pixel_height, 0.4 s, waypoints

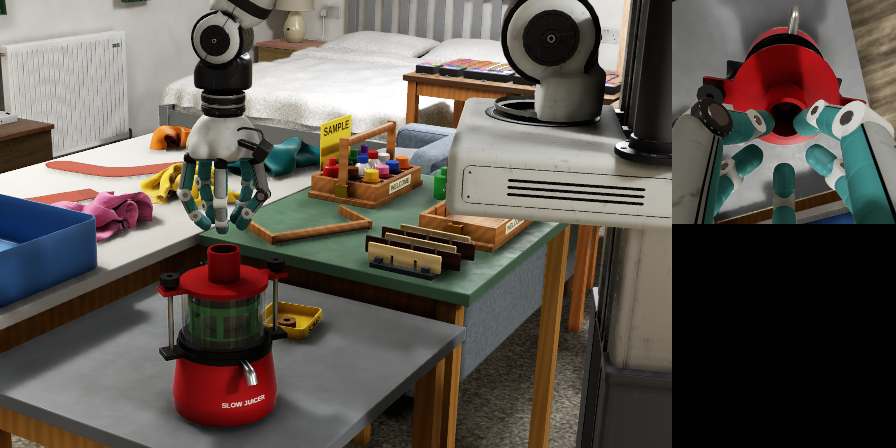R -146 423 1332, 0 100 0, -96 0 28, 35, tips 0 -26 146, 24 -8 146, 15 21 147, -15 20 146, -24 -8 147. Base. Camera 712, 1 31 95, 100 -3 0

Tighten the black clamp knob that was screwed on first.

R239214291501412500501t500499500i500500500m501499500r501501500l500500500 B500500500
